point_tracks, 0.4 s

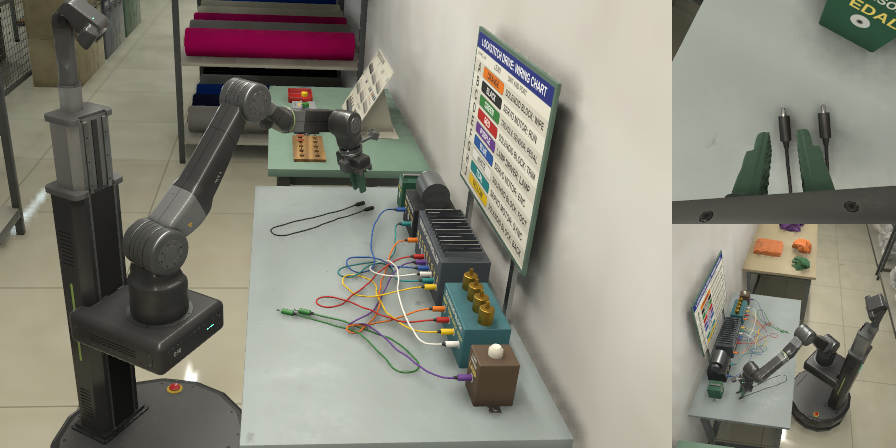R 72 -115 2222, 19 79 58, 61 37 -70, 22. Base. Camera 921, 5 -90 -43
0: (351.3, 152.9, 2.152)
1: (354.0, 183.6, 2.237)
2: (362.5, 188.0, 2.208)
base: (0.000, 0.000, 0.000)

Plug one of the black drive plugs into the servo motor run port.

0: (351.6, 158.6, 2.162)
1: (354.2, 188.9, 2.247)
2: (362.8, 193.4, 2.218)
